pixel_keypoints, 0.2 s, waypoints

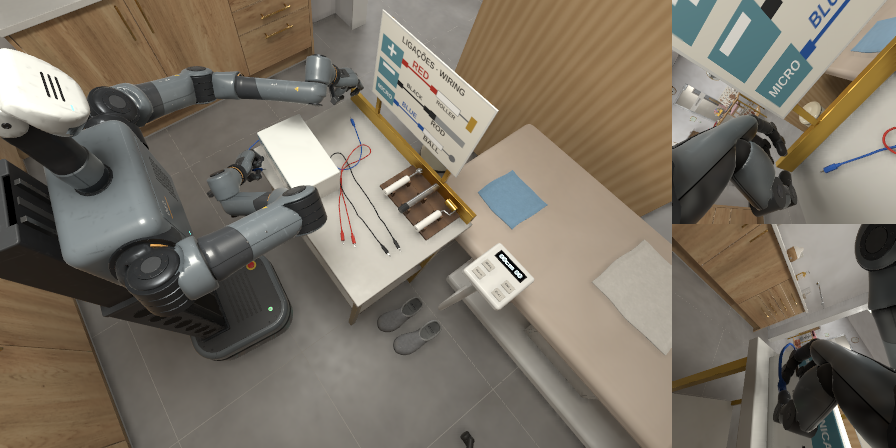R -260 -188 1139, 45 12 88, -13 -97 19, 0, tips 18 34 107, 25 56 109, 6 45 64, -13 42 57. L 36 -445 1159, -5 20 98, -84 52 -15, 10, tips 18 -28 107, 26 -65 109, 6 -44 75, -13 -40 67. Base. Camera 1827, 0 -40 -92

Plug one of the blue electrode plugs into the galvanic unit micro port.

R396406503425417500424414498t502514493i499485490m500500500r500499500 L512275500t500500500i500500500m500500500r500500500 B500500500
